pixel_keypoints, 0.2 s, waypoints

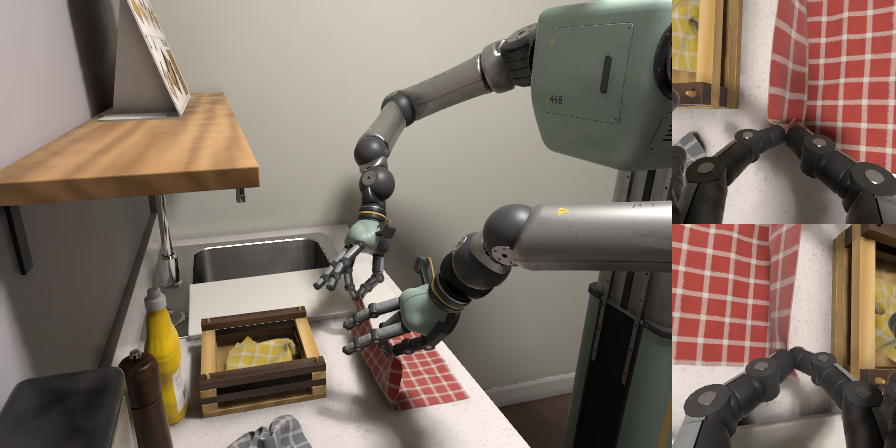R 48 137 975, -17 95 -26, -86 -27 -43, 0, tips 0 -1 143, 23 77 145, 0 10 149, -23 84 143. L 94 201 791, -43 65 62, 90 31 30, 0, tips 0 10 144, 23 -78 145, 0 -6 146, -23 -79 145. Base. Camera 1465, -1 -94 -33

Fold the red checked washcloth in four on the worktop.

R541514504536600506526596503t500524484i500500500m500456467r500505497 L608621506570683504560678504t500473484m500539471r500500500 B500500500
